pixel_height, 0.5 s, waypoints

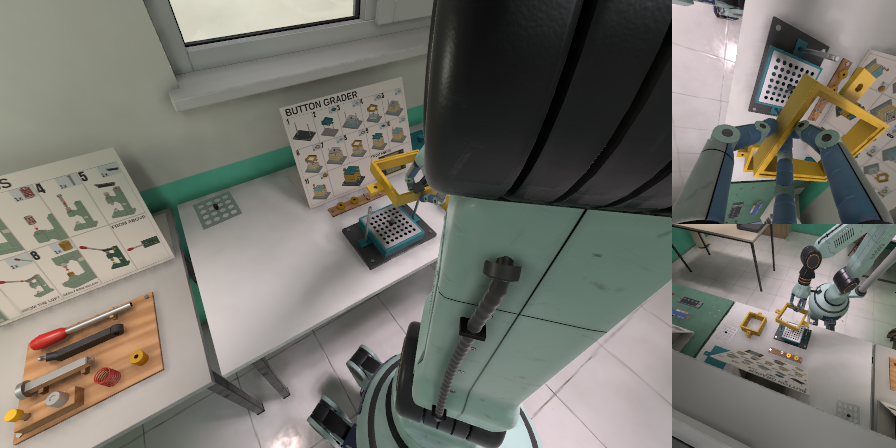R 190 420 450, -9 96 26, -34 -28 90, 3, tips 0 -16 145, 5 4 146, -4 4 146. Base. Camera 631, 0 77 64, 100 0 0

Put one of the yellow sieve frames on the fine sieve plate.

R404233063498483501533t500529481i467480467m533480466
